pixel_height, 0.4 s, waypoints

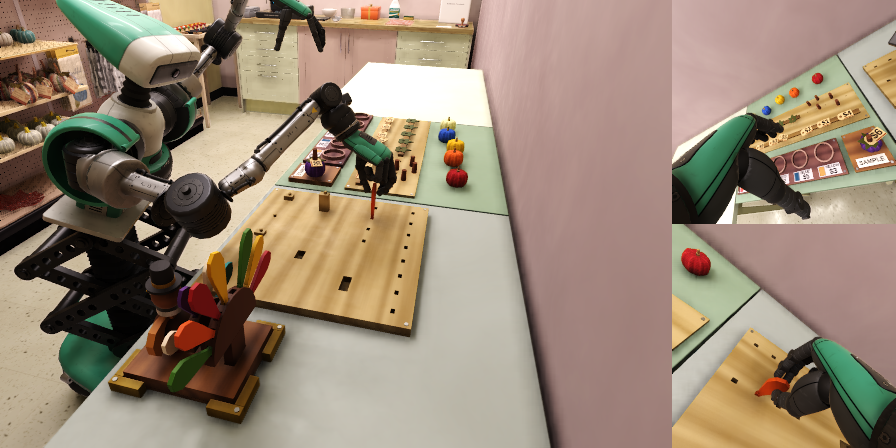R 92 422 857, 3 100 -1, 97 -4 -26, 14, tips 15 33 125, 23 61 126, 6 61 125, -10 41 66, -22 39 59. L -98 190 1246, 0 100 0, -100 0 -1, 96, tips 15 12 123, 21 -106 124, 4 -106 125, -13 -107 122, -28 -104 102. Base. Camera 502, 1 52 86, 100 -2 0

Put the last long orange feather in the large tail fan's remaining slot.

R373188076500500500486t500509500i500490500m500492500r500500499l500500500 L298046312 B500500500
